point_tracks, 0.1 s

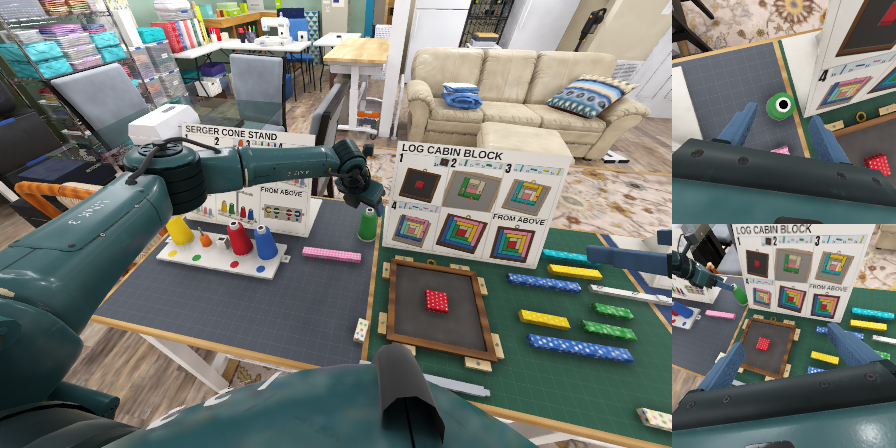R 389 28 320, -17 -5 98, 97 -16 16, 110. L 85 -49 675, 30 37 88, 78 44 -45, 70. Base. Head 12 44. Camera 568, 0 -72 -70
0: (838.0, 265.0, 0.202)
1: (596.2, 254.3, 0.310)
2: (674.2, 236.3, 0.331)
10: (356.2, 182.1, 0.570)
11: (380.4, 211.9, 0.655)
12: (352.8, 198.4, 0.695)
base: (0.000, 0.000, 0.000)
head: (0.209, 0.769)

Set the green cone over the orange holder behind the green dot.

0: (837.6, 265.0, 0.203)
1: (596.1, 254.3, 0.310)
2: (674.1, 236.3, 0.331)
10: (356.3, 182.7, 0.572)
11: (380.5, 212.4, 0.656)
12: (353.0, 199.0, 0.697)
